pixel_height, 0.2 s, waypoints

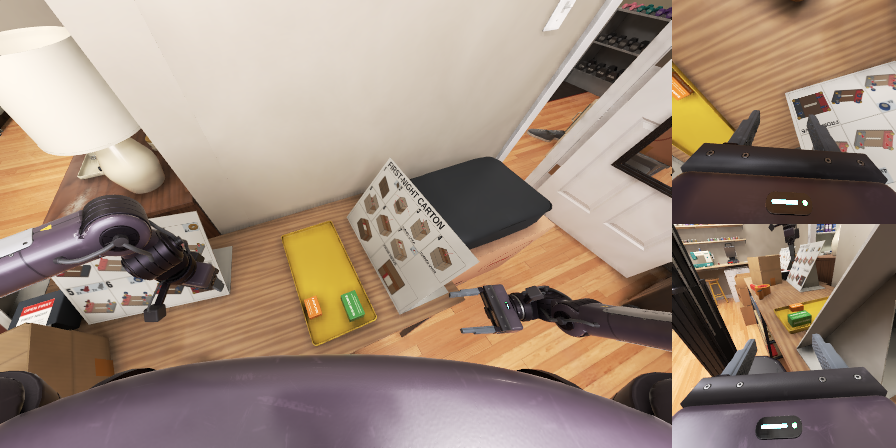R 328 618 159, -98 21 -3, -3 0 100, 80. L -332 547 207, -10 99 13, -99 -12 12, 68. Base. Head 0 54. Camera 749, 0 81 58, 100 0 0

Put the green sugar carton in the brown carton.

R459311131 L232279188493487481500 B500500500 E499500
